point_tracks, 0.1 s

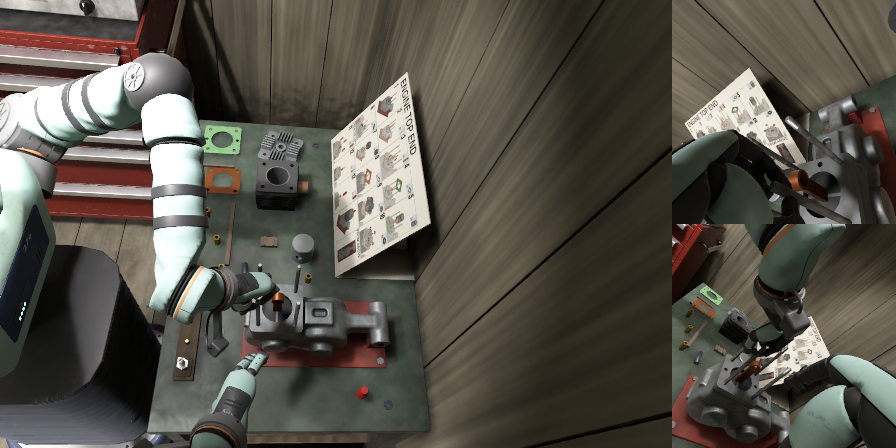R -134 239 677, -6 34 94, 37 -87 33, 81, tips 13 -10 103, 18 89 104, 3 90 105. L -134 137 812, -10 50 86, -80 48 -37, 0, tips 14 -30 91, 16 -47 92, 6 -37 62. Base. Camera 1797, 13 -51 -85
0: (228.2, 390.2, 0.565)
1: (225.4, 426.3, 0.661)
2: (256.2, 356.8, 0.694)
3: (0.013, -0.010, 0.103)
4: (0.018, 0.089, 0.104)
5: (0.003, 0.090, 0.105)
10: (252.8, 275.1, 0.708)
11: (251.4, 306.6, 0.808)
12: (261.5, 300.2, 0.815)
13: (0.014, -0.030, 0.091)
14: (0.016, -0.047, 0.092)
15: (0.006, -0.037, 0.062)
base: (0.000, 0.000, 0.000)

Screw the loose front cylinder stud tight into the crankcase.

0: (229.0, 390.2, 0.565)
1: (226.1, 426.2, 0.661)
2: (256.8, 356.7, 0.695)
10: (253.2, 277.1, 0.706)
11: (252.5, 308.7, 0.806)
12: (258.9, 298.9, 0.815)
13: (0.016, -0.035, 0.088)
14: (0.017, -0.043, 0.089)
15: (0.006, -0.037, 0.061)
